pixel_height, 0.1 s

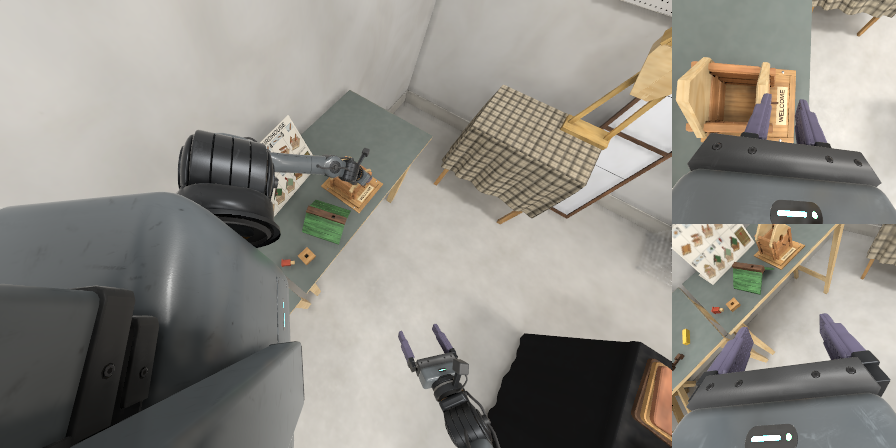R 237 710 -58, -17 58 80, 98 5 17, 94. L 131 853 565, 42 80 43, 71 1 -70, 35. Base. Camera 1043, 0 93 37, 100 0 0

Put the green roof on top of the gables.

R418333334 L365186193499518501500 B500500500
